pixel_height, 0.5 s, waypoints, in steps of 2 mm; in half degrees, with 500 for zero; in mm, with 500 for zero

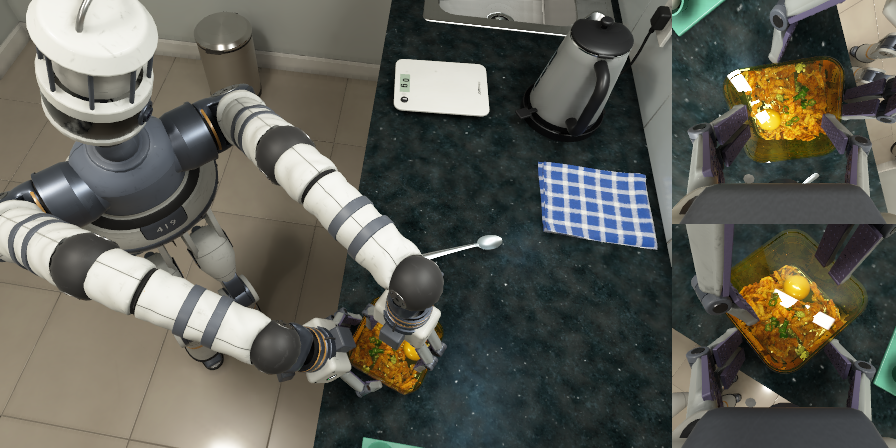R 48 829 240, 54 82 20, 35 -1 -94, 101. L 107 799 253, 2 100 0, -80 2 60, 96. Camera 1766, 0 86 51, 100 0 0

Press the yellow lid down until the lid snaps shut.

R363352468501500499499 L394345475501500504496
